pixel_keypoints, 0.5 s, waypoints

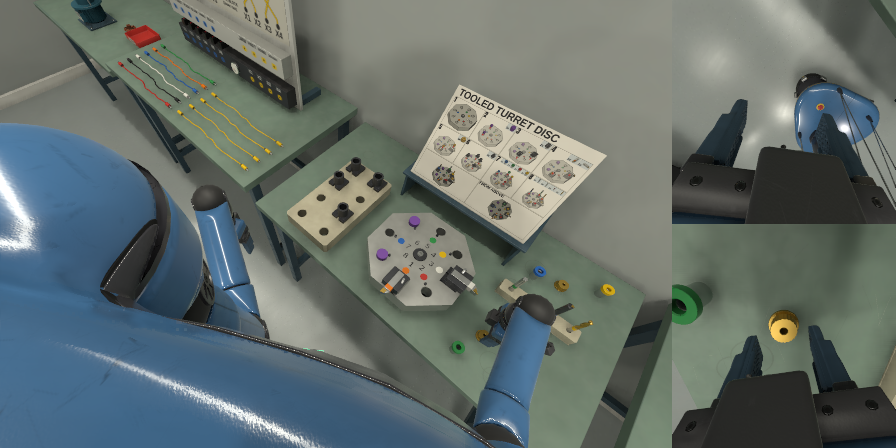R 439 311 854, 0 53 85, 57 -70 43, 51. L -293 62 886, 0 52 85, 97 21 -12, 74. Base. Head 28 58. Camera 1742, 0 -53 -85

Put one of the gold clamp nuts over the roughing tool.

R666649537 L388498500 B500500500
